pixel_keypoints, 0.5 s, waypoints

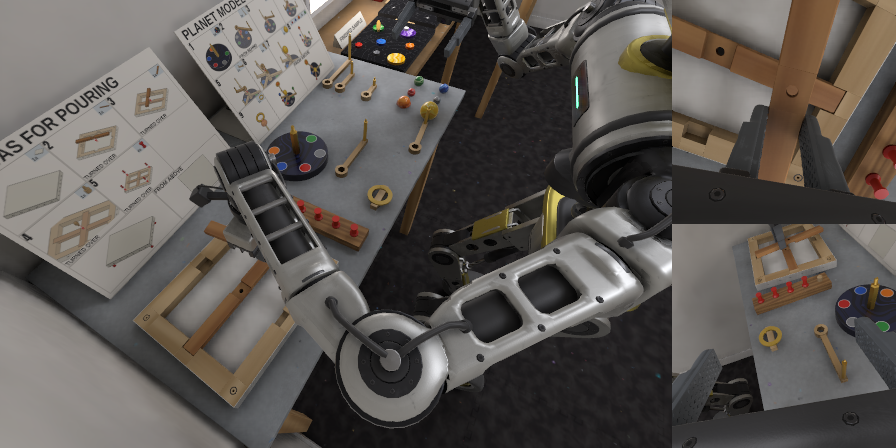R 175 -374 643, -54 84 2, -78 -51 36, 110. L -128 43 586, -4 55 84, 40 -76 51, 27. Base. Camera 604, -2 -54 -84

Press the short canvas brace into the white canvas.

L396557484416590478409603504 B500500500
